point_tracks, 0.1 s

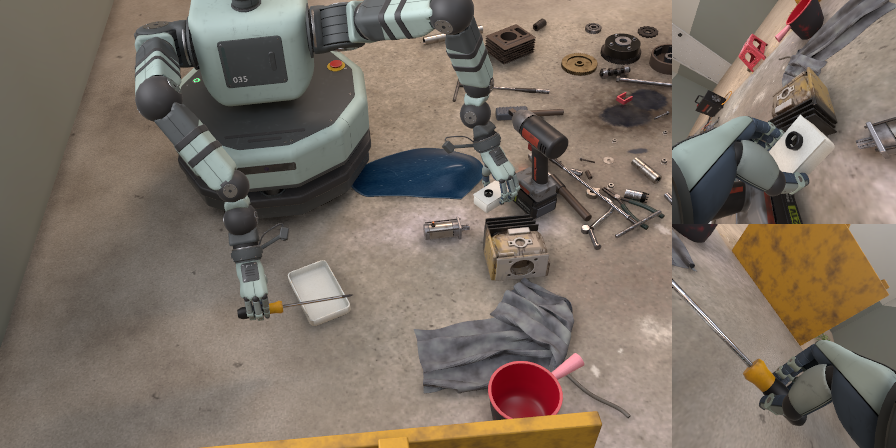R -150 184 1508, 11 80 59, 14 57 -81, 19, tips 12 13 105, 17 44 106, 4 45 105, -10 46 102. L 382 -73 1726, 9 69 72, -57 -55 60, 43, tips 12 -12 105, 18 -67 105, 3 -67 105, -10 -67 102. Camera 1323, -9 -69 -72
0: (253.2, 267.2, 1.437)
1: (262.9, 304.9, 1.524)
2: (264.1, 317.4, 1.492)
3: (0.012, 0.013, 0.105)
4: (0.017, 0.044, 0.106)
5: (0.004, 0.045, 0.105)
6: (-0.010, 0.046, 0.102)
10: (498.3, 154.2, 1.640)
11: (485.4, 185.5, 1.744)
12: (503.8, 199.3, 1.707)
13: (0.012, -0.012, 0.105)
14: (0.018, -0.067, 0.105)
15: (0.003, -0.067, 0.105)
16: (-0.010, -0.067, 0.102)

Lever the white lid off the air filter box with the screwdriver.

0: (252.8, 265.3, 1.433)
1: (262.7, 305.5, 1.513)
2: (263.5, 313.4, 1.493)
3: (0.015, 0.042, 0.097)
4: (0.016, 0.027, 0.099)
5: (0.004, 0.040, 0.102)
6: (-0.010, 0.044, 0.101)
10: (498.3, 154.3, 1.640)
11: (487.5, 187.1, 1.740)
12: (501.7, 197.7, 1.711)
13: (0.012, -0.036, 0.100)
14: (0.018, -0.052, 0.103)
15: (0.003, -0.060, 0.104)
16: (-0.010, -0.063, 0.102)
